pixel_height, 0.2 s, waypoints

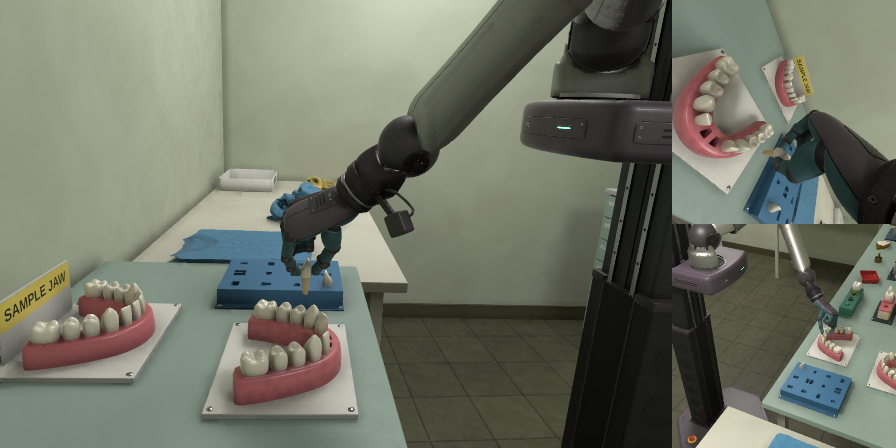R -35 233 649, -9 88 47, -98 0 -18, 5, tips 15 33 124, 16 61 125, 6 45 63, -10 43 56, -22 42 51. Base. Camera 352, 1 24 97, 100 -4 0

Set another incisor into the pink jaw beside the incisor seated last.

R324284115500497500495t501506498i501494498m500500500r500500500l500500500 B500500500
